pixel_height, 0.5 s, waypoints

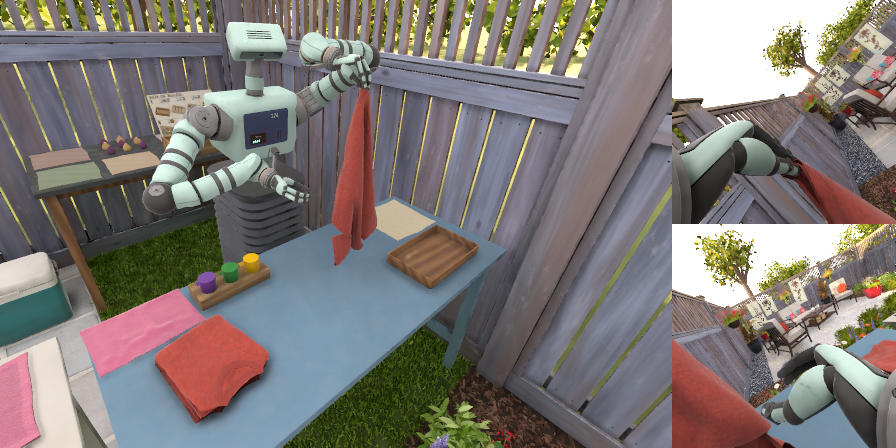R -71 464 915, 96 29 5, 5 0 -100, 36, tips 13 15 105, 17 63 105, 4 64 105. L 85 160 971, 53 77 -36, -63 64 43, 0, tips 13 -34 106, 18 -44 106, 4 -41 106. Base. Camera 775, 2 53 85, 100 -4 0

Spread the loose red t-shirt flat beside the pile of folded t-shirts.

R305192311500500500501t500500500 L370085615500465499500t503466483i497521490m500511494 B500500500
